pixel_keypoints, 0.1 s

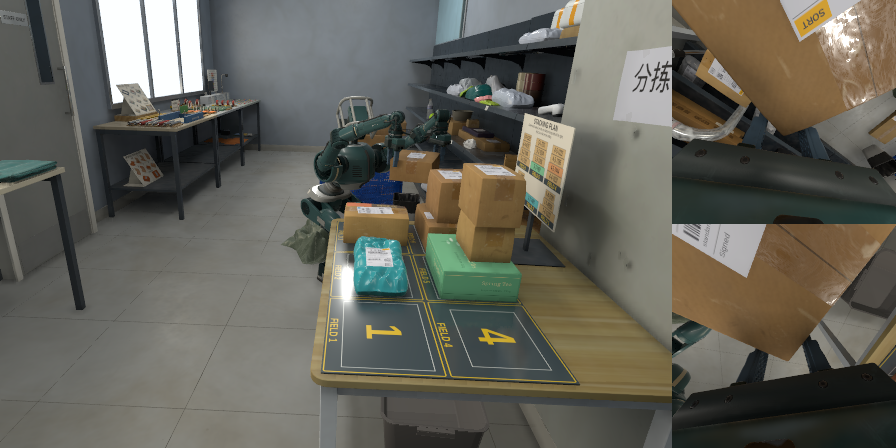R 262 -284 2044, -8 94 33, 39 33 -86, 45. L 520 -335 2213, 0 93 36, -43 -32 84, 39. Base. Camera 1307, 3 -94 -34

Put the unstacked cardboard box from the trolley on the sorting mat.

R560367505554405502560407508 L600363496595398493601401499 B497471482
